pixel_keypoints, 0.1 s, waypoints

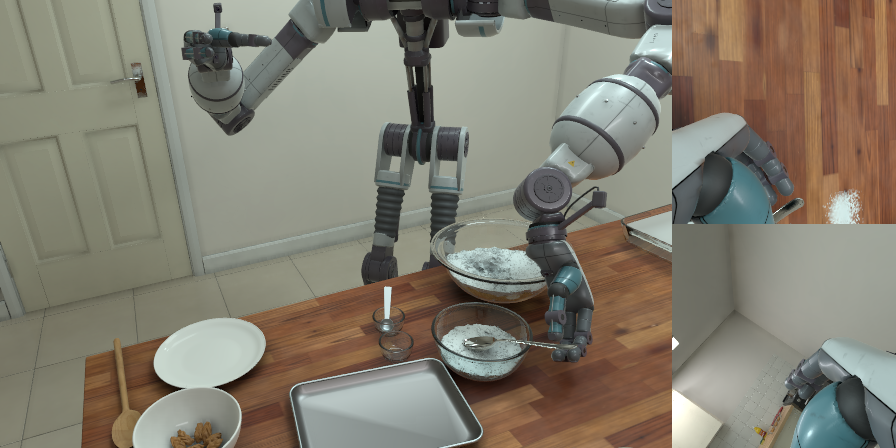R -193 -348 1057, 76 17 -62, -64 27 -72, 119, tips 21 -14 152, 30 130 154, 6 130 155. L 352 182 856, -37 70 -61, -55 -70 -46, 31, tips 21 -32 153, 30 -84 155, 6 -84 154. Camera 642, -6 -90 -43

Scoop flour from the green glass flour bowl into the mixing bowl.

R361231500426226500370229500t500500500m500500500 L733586499718658498731689500t500500500i500500500m500500501
